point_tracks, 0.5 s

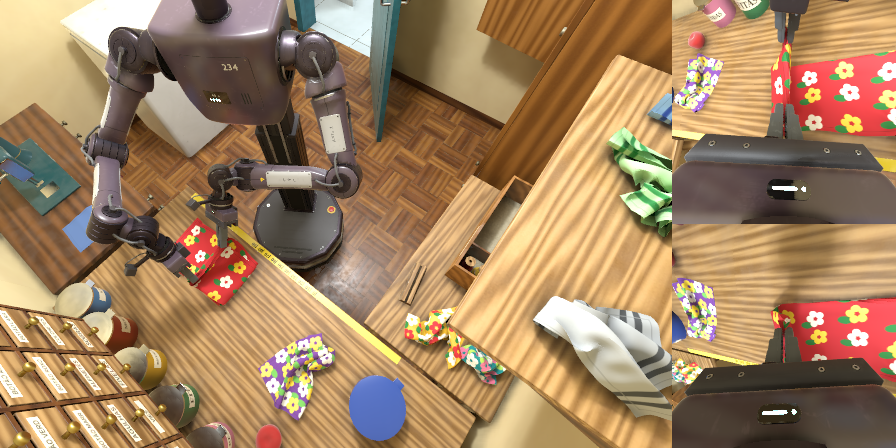R -426 158 929, 26 66 70, -72 -35 60, 3. L -351 58 970, -12 91 39, -72 -35 60, 3. Base. Camera 1879, -4 -41 -91
0: (165.0, 252.4, 0.845)
1: (193.0, 278.2, 0.922)
2: (189.5, 274.7, 0.936)
10: (220.2, 205.6, 0.923)
11: (219.4, 240.5, 0.977)
12: (223.1, 243.3, 0.963)
base: (0.000, 0.000, 0.000)

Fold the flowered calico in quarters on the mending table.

0: (164.6, 252.5, 0.844)
1: (192.9, 278.5, 0.921)
2: (189.1, 274.7, 0.936)
10: (220.3, 205.6, 0.923)
11: (219.7, 240.5, 0.977)
12: (223.2, 243.2, 0.964)
base: (-0.058, -0.100, -0.006)
